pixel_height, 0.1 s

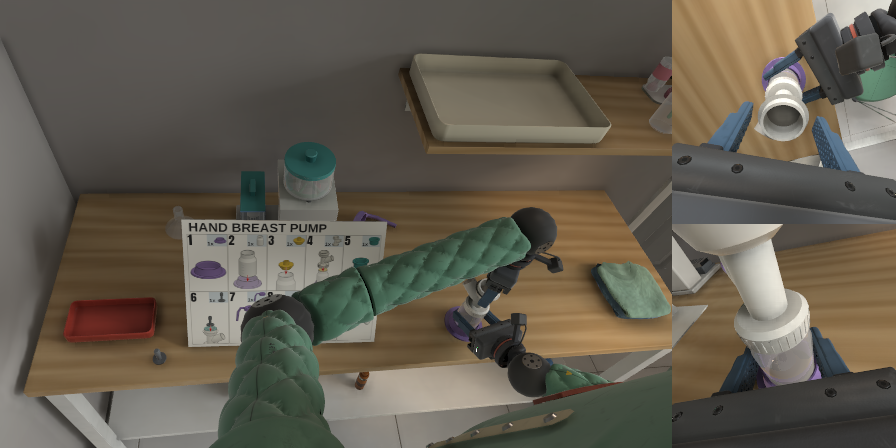R 444 967 553, -34 38 86, 93 0 36, 56. L 444 845 548, -1 100 0, -44 0 -90, 70. Base. Camera 1014, 10 77 63, 99 -12 0

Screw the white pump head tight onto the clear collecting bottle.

R468312047500500500490 L487287169500501500460 B500500500
